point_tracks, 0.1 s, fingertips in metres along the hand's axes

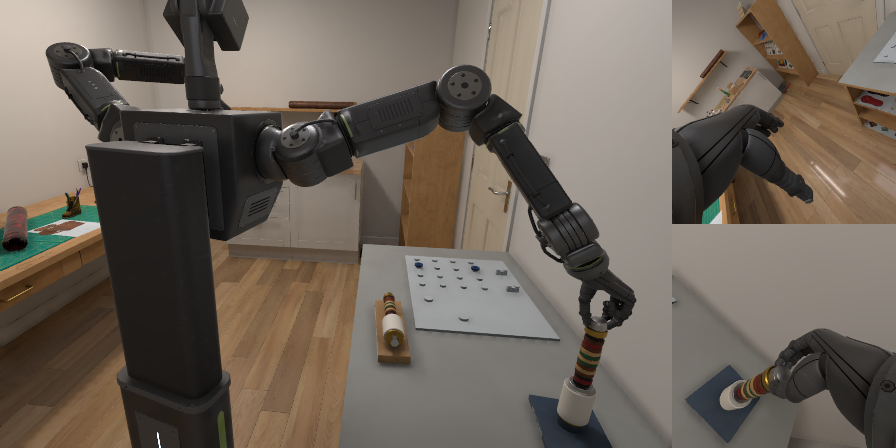R 471 174 691, -2 95 32, 100 3 -3, 19, tips 13 24 104, 20 53 105, 5 57 105, -8 34 54, -18 33 49. L -358 -294 1228, -2 95 31, -38 28 -88, 81, tips 13 10 103, 18 -89 104, 3 -89 105, -11 -90 102, -24 -88 86. Base. Camera 626, 2 -95 -31
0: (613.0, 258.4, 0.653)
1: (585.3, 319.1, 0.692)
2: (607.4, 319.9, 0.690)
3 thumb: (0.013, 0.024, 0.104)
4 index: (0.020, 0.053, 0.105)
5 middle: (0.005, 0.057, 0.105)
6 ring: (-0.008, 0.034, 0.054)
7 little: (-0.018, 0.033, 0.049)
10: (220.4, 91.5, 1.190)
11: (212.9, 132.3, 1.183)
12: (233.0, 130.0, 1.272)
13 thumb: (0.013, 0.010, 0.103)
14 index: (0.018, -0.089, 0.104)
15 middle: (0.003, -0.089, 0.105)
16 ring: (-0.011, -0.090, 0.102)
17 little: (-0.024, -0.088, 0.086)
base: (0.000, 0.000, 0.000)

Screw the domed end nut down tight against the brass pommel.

0: (613.0, 258.4, 0.653)
1: (589.9, 319.2, 0.691)
2: (602.9, 319.7, 0.690)
3 thumb: (0.017, 0.056, 0.089)
4 index: (0.018, 0.039, 0.100)
5 middle: (0.004, 0.040, 0.097)
6 ring: (-0.009, 0.034, 0.052)
7 little: (-0.018, 0.033, 0.047)
